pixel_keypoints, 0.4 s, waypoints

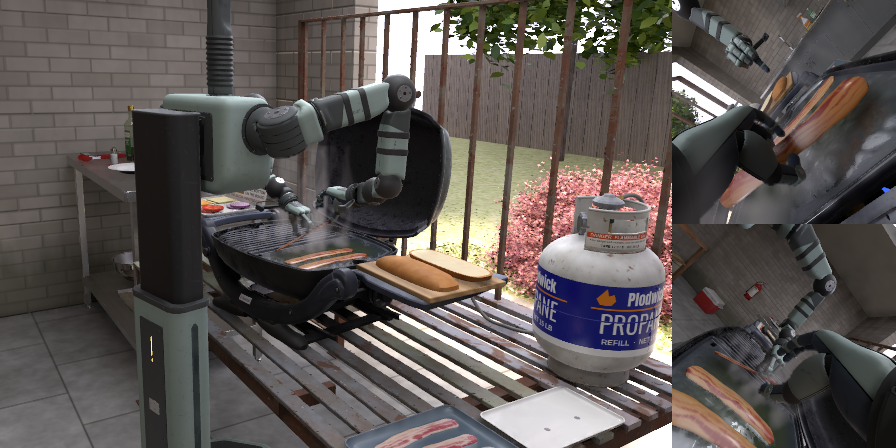R -29 -30 1775, -39 69 61, -52 -71 46, 44, tips 13 11 104, 20 68 106, 5 67 105, -8 34 56. L -97 37 1944, 25 97 -6, -61 21 76, 19, tips 14 -16 91, 14 -59 92, 5 -38 54, -9 -36 48. Base. Camera 772, 2 -97 -24

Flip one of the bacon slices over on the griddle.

R481445549472502546459476547t500500500i500500500m500500500r500500500 L450461518467508494470501501t500497499i501505498m500500500r500500500 B500500500
